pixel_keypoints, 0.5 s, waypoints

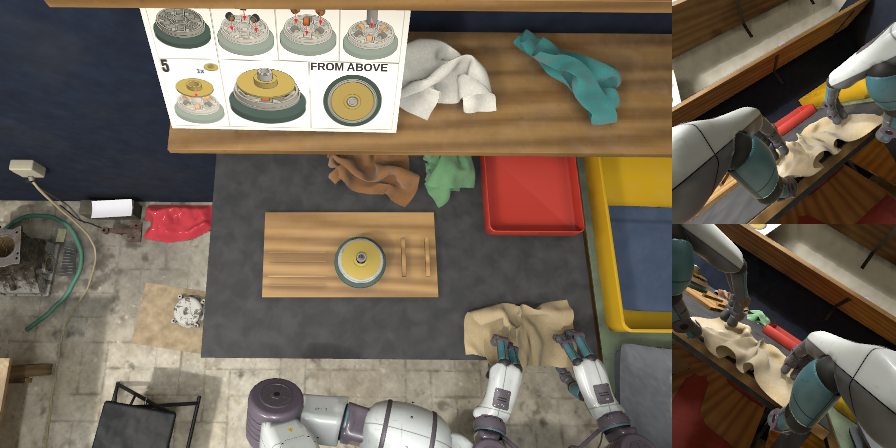R 549 318 1163, -8 -25 97, -12 -96 -26, 64, tips 21 16 153, 30 100 155, 6 100 154. L 382 315 1133, 14 -30 94, -22 92 32, 41, tips 22 -27 153, 30 -89 155, 6 -89 154. Base. Camera 1209, 0 -26 -97

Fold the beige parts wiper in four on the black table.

R756732489725715491725664489t500500500i500500500m500500500 L668747502656711499661689504t500486497i500512498m500508499 B500500500
